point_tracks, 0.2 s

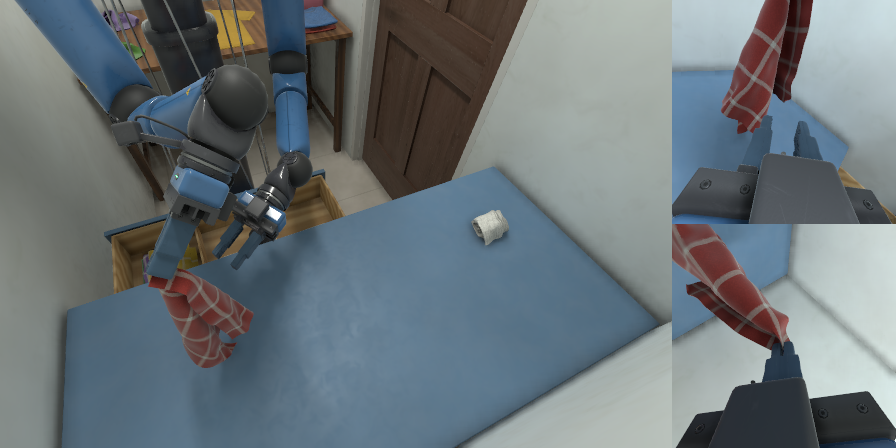R -212 51 402, -41 91 0, 52 23 -82, 2. L -198 60 607, -50 78 -38, -86 -51 9, 30. Base. Camera 1444, 2 -61 -79
0: (201.4, 174.7, 0.402)
1: (160.7, 261.6, 0.411)
2: (162.2, 267.6, 0.393)
10: (265.2, 206.1, 0.652)
11: (216.4, 248.6, 0.609)
12: (238.6, 262.5, 0.605)
base: (0.000, 0.000, 0.000)

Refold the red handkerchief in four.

0: (206.7, 177.9, 0.400)
1: (163.1, 262.9, 0.411)
2: (163.4, 268.9, 0.394)
10: (259.1, 206.7, 0.652)
11: (212.0, 251.3, 0.606)
12: (235.3, 264.1, 0.603)
